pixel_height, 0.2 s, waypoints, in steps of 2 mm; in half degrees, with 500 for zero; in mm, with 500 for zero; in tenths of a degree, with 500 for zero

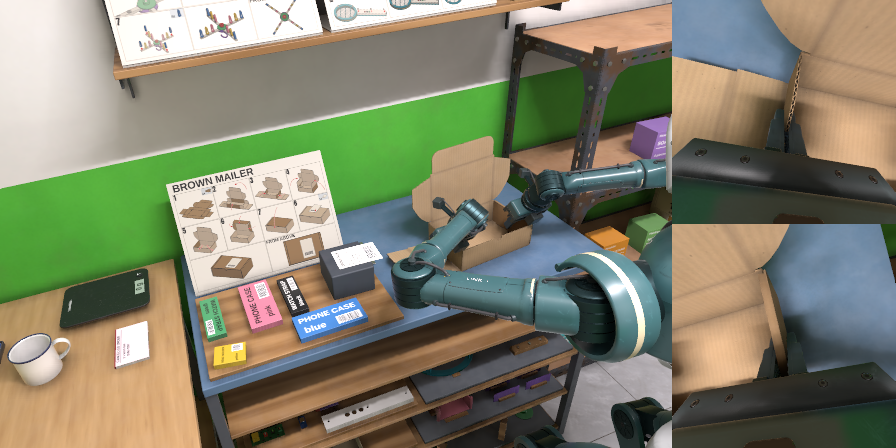R 431 816 1197, -22 84 49, 92 1 39, 10. L 220 831 1119, -24 83 51, 91 1 41, 2. Base. Camera 1630, -5 54 84, 100 8 0

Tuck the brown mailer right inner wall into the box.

R510223406500501499524 L442250395500502498498 B500500500
